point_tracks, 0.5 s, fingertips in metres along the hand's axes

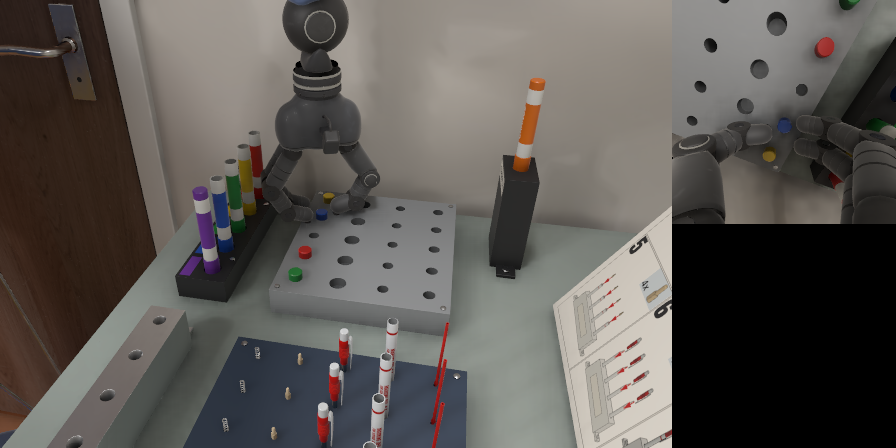R -21 -16 785, 1 84 54, -99 10 -14, 26, tips 0 -25 159, 15 23 160, -15 23 160. Camera 418, -1 -84 -55
0: (317.7, 133.2, 0.720)
1: (335.9, 210.0, 0.788)
2: (303.8, 213.1, 0.782)
3 thumb: (0.000, -0.025, 0.159)
4 index: (0.015, 0.023, 0.160)
5 middle: (-0.015, 0.023, 0.160)

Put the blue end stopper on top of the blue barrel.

0: (317.7, 133.5, 0.720)
1: (332.8, 210.6, 0.787)
2: (306.9, 213.1, 0.782)
3 thumb: (0.000, -0.021, 0.158)
4 index: (0.015, 0.018, 0.160)
5 middle: (-0.015, 0.018, 0.160)
